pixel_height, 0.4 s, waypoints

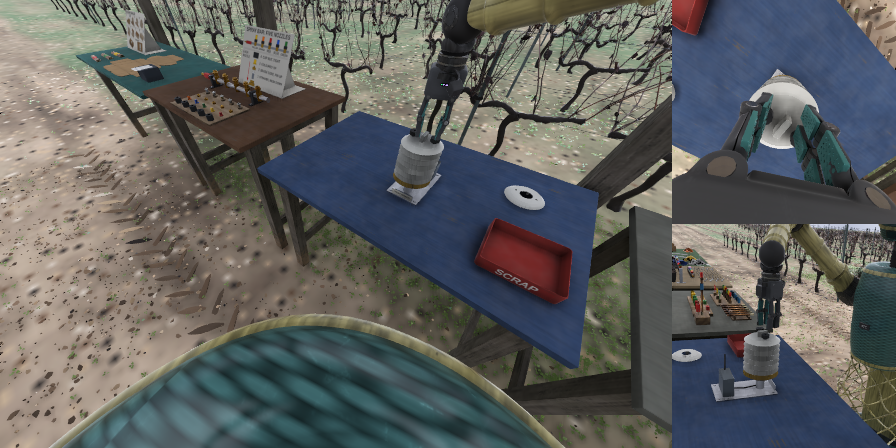R 261 303 609, 0 100 0, -95 0 32, 40. Base. Camera 557, 0 76 65, 100 0 0

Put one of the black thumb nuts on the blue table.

R438127257500443500500 B500500500
